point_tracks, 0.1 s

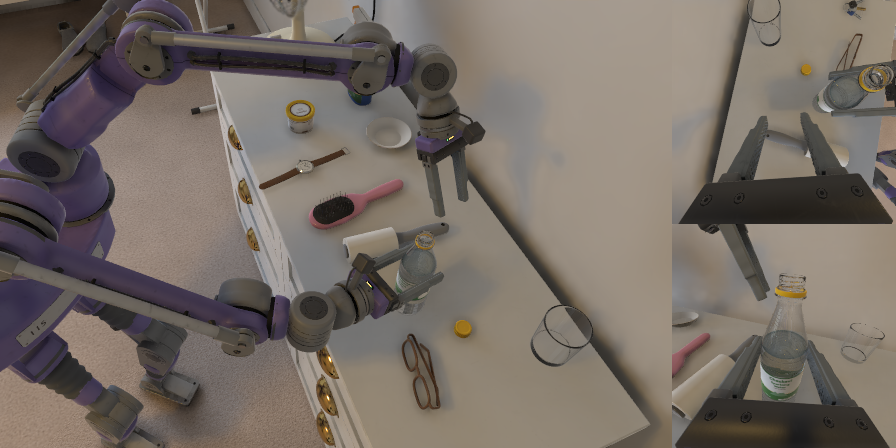R 149 69 913, 79 -32 53, 59 65 -48, 60. L 203 -39 931, 24 82 51, -79 48 -40, 48. Camera 885, 3 -61 -79
0: (369.1, 290.0, 0.850)
1: (406.2, 247.5, 0.932)
2: (437.1, 279.5, 0.894)
10: (440.7, 139.2, 0.870)
11: (436.5, 209.9, 0.918)
12: (463.5, 192.1, 0.944)

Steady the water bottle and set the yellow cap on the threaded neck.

0: (369.4, 287.7, 0.844)
1: (407.4, 245.9, 0.926)
2: (437.1, 276.6, 0.889)
10: (440.7, 139.2, 0.869)
11: (436.5, 209.8, 0.917)
12: (463.5, 192.1, 0.944)
